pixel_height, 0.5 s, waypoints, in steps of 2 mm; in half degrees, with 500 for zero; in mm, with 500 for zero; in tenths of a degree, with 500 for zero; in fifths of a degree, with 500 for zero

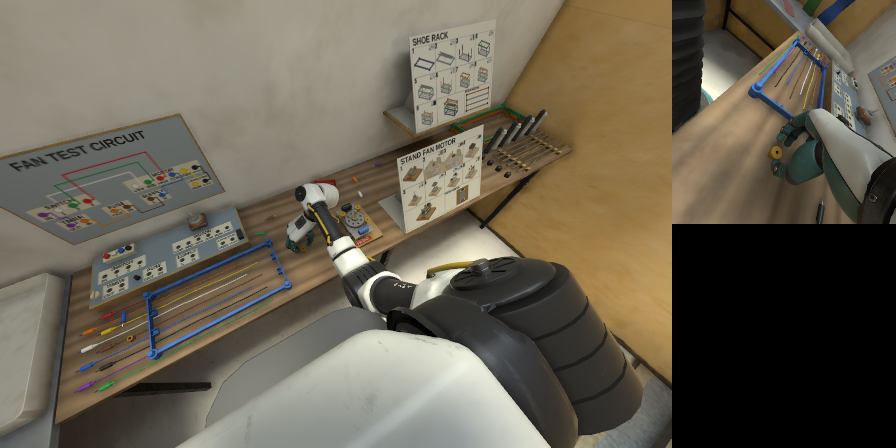R -120 709 401, 0 100 0, -87 0 -50, 30, tips 15 25 124, 24 70 125, 6 69 126, -10 40 66, -22 39 59. Base. Head -29 55. Camera 1553, 0 82 57, 100 0 0

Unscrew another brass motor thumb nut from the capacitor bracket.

R302243428501502499495t500506499i499497500m500497499r500499500l500500500 B500500500
